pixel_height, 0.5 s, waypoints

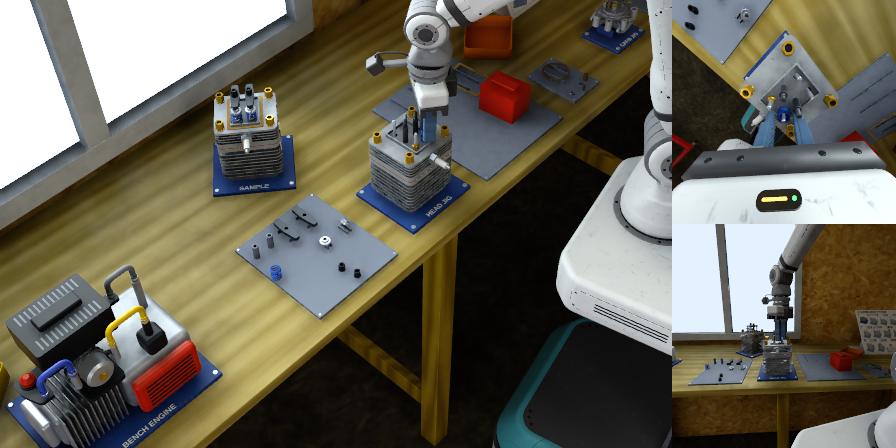R 91 1094 1205, 0 100 0, -11 0 99, 24. Base. Camera 1247, -4 74 67, 100 6 0

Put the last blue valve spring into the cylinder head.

R427124162500500500499 B500500500
